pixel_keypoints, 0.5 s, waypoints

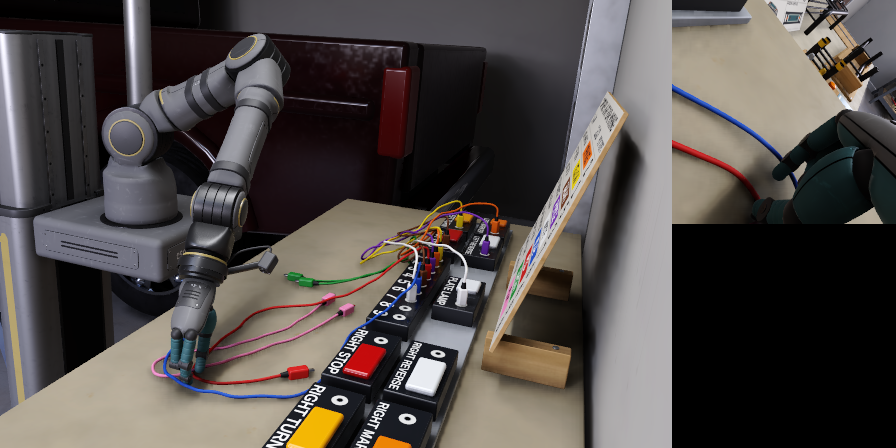R -182 188 768, -6 95 29, -23 27 -93, 11, tips 13 23 104, 13 56 105, 5 37 60. Base. Camera 432, 6 -95 -29

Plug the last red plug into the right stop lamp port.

R355427445363563451350578443t500499500i500500501m500499503 B500500500
